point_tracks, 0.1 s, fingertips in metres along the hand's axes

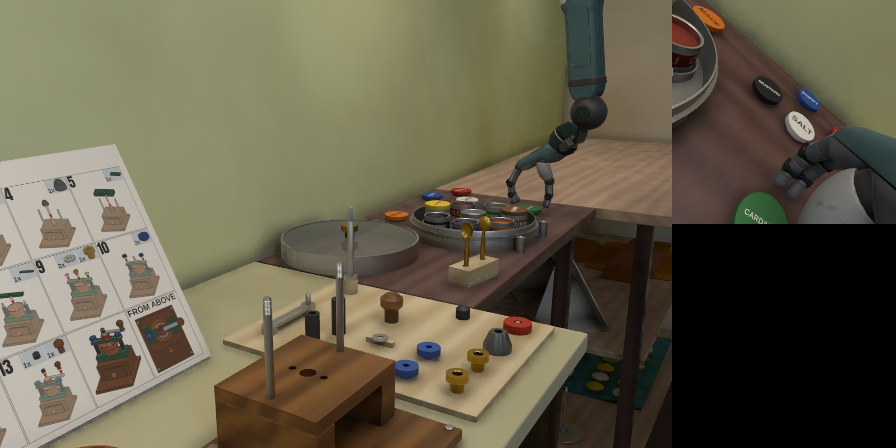R 451 -56 1578, 1 97 26, -75 -16 64, 61, tips 15 9 124, 24 85 125, 7 85 125. Base. Camera 1250, -1 -97 -26
0: (532.7, 147.4, 1.547)
1: (545.9, 201.3, 1.552)
2: (513.5, 196.5, 1.604)
3 thumb: (0.015, 0.009, 0.124)
4 index: (0.024, 0.085, 0.125)
5 middle: (0.007, 0.085, 0.125)
base: (0.000, 0.000, 0.000)

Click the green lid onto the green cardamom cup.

0: (532.5, 152.5, 1.550)
1: (545.7, 206.3, 1.555)
2: (513.4, 201.3, 1.607)
3 thumb: (0.015, 0.008, 0.124)
